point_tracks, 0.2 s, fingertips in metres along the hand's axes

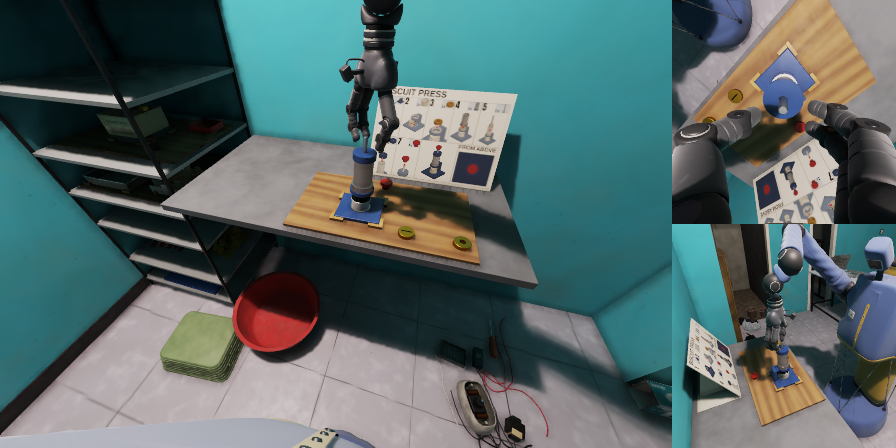R 84 -211 585, 1 75 66, -47 -58 66, 58, tips 0 -41 176, 15 40 178, -15 40 178. Base. Camera 472, 0 -74 -68
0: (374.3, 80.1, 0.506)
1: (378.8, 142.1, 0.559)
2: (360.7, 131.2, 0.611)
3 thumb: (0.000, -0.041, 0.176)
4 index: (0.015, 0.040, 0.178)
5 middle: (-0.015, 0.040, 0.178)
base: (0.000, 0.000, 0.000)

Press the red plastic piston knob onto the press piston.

0: (384.7, 79.2, 0.535)
1: (387.2, 137.6, 0.592)
2: (370.7, 128.6, 0.638)
3 thumb: (0.000, -0.039, 0.177)
4 index: (0.015, 0.037, 0.178)
5 middle: (-0.015, 0.037, 0.178)
